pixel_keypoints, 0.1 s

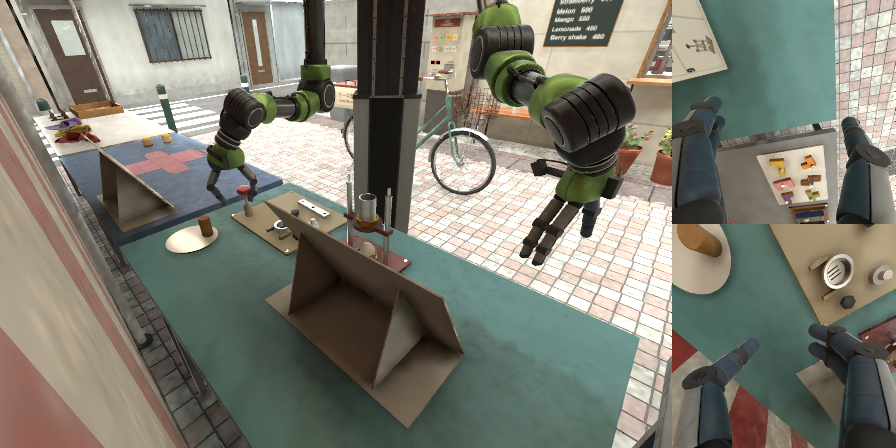R -272 -73 859, 7 84 53, 95 -21 22, 53, tips 0 -35 145, 12 35 147, -12 35 147. L 393 30 549, 3 85 52, 90 -26 36, 126, tips 0 75 145, 12 -74 147, -12 -74 147. Base. Camera 1358, -4 -85 -52

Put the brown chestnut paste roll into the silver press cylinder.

R371402551368465546397458548t500499500i500500500m500501500 L749429500 B500500500
